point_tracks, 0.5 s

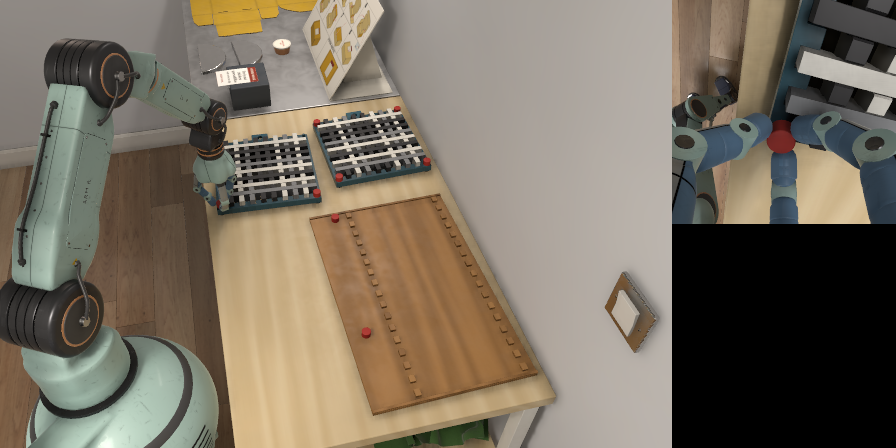R -273 -54 1490, 0 69 72, 100 6 -6, 16, tips 0 -18 147, 13 7 146, -14 8 147. Base. Camera 1073, 0 -69 -72
0: (212.2, 161.6, 1.403)
1: (212.1, 199.7, 1.491)
2: (227.1, 200.5, 1.489)
3: (0.000, -0.018, 0.147)
4: (0.013, 0.007, 0.146)
5: (-0.014, 0.008, 0.147)
base: (0.000, 0.000, 0.000)

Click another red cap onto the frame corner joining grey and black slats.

0: (212.3, 161.6, 1.403)
1: (211.3, 199.7, 1.491)
2: (228.0, 200.6, 1.489)
3: (0.000, -0.019, 0.147)
4: (0.016, 0.009, 0.146)
5: (-0.015, 0.008, 0.146)
